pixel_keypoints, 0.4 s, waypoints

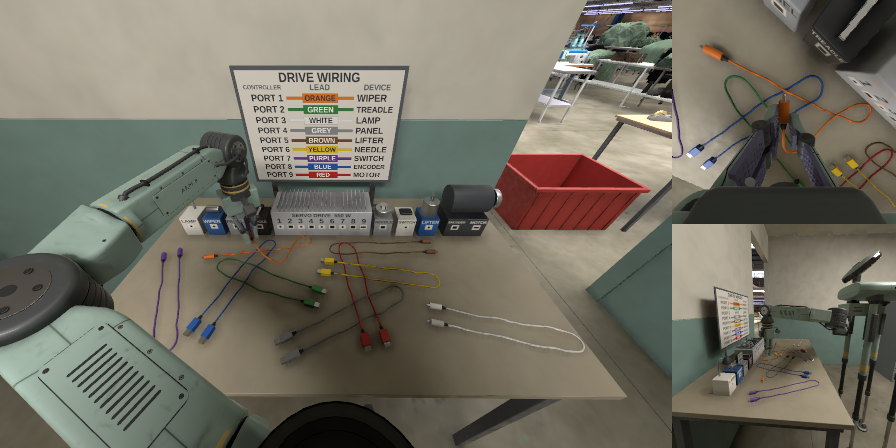R -241 28 663, -1 76 65, 80 -38 46, 12. Base. Head 0 40. Camera 545, 0 -77 -64

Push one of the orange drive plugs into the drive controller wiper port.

R427460539432512547438511525 B499500500
